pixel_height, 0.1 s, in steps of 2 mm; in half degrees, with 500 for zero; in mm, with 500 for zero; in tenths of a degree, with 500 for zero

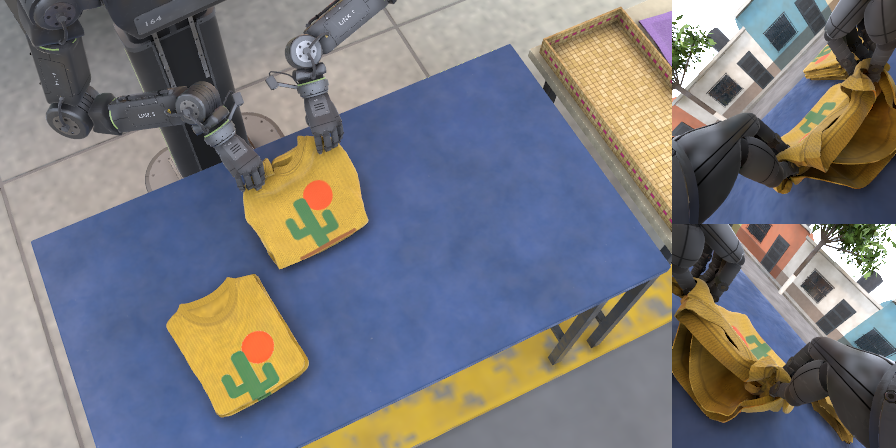R -216 1394 783, 16 97 -18, 66 -25 -71, 1, tips 14 31 105, 18 44 106, 3 44 105, -9 35 100, -23 40 92. L -84 1395 859, 8 97 -24, -30 25 92, 0, tips 14 -28 104, 18 -41 105, 3 -37 104, -10 -38 102, -23 -40 92. Base. Camera 2268, -4 90 44, 100 4 0

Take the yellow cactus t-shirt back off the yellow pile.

R256181426501500502499t505543470i497472484m502487493r500499499l501501500 L319148426502500501500t505459474i496525485m502511493r500499500l500499500 B500500500
